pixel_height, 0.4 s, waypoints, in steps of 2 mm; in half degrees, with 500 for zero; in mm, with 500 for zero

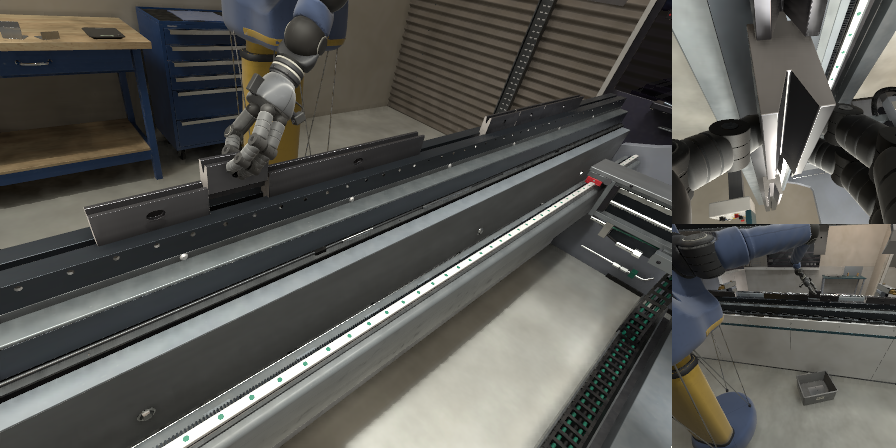R -142 326 588, -39 75 -54, 62 -22 -75, 20, tips 0 -22 176, 15 16 177, -15 26 177. Camera 1421, 8 60 80, 99 -14 0

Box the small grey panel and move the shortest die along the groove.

R233115583500491500485t500526488i500482492m500479492
